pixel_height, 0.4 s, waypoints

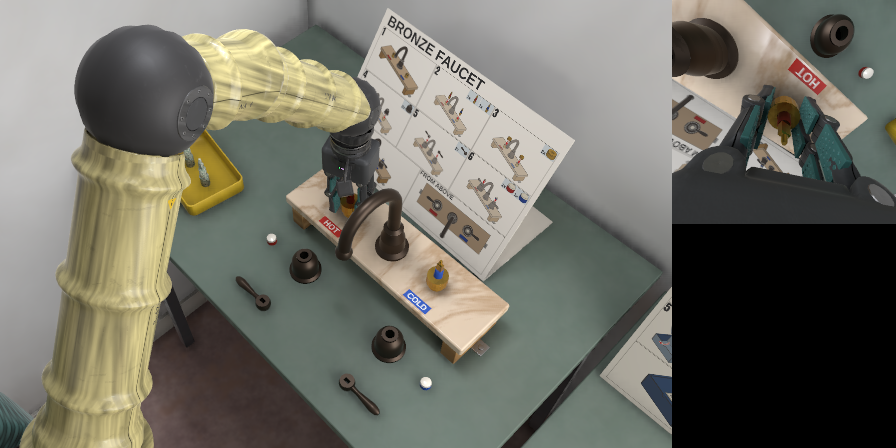R 12 1018 749, 0 100 0, -91 0 42, 33. Camera 1129, -1 82 57, 100 1 0

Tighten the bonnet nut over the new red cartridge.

R349198111500500500512
